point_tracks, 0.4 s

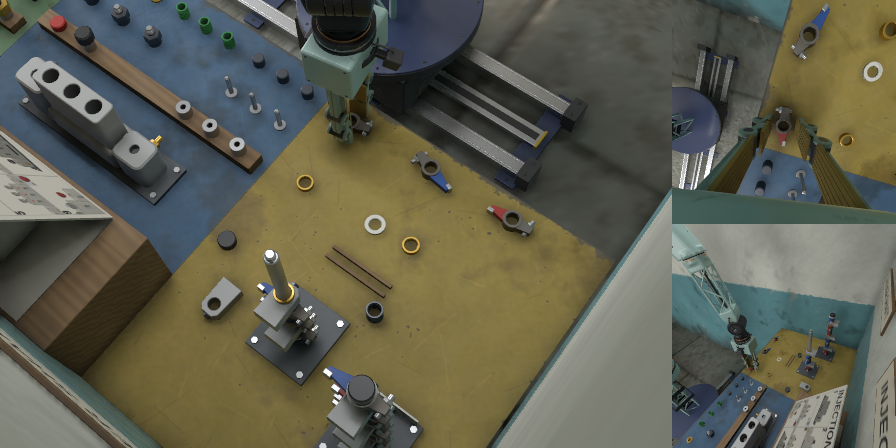R 25 -176 1383, 5 40 91, -47 82 -33, 46. Camera 1223, -6 -40 -91
0: (347.0, 76.6, 1.273)
1: (359.1, 102.1, 1.394)
2: (340.8, 132.7, 1.372)

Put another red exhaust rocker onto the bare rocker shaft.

0: (347.0, 76.4, 1.273)
1: (356.0, 107.1, 1.390)
2: (344.1, 127.0, 1.376)
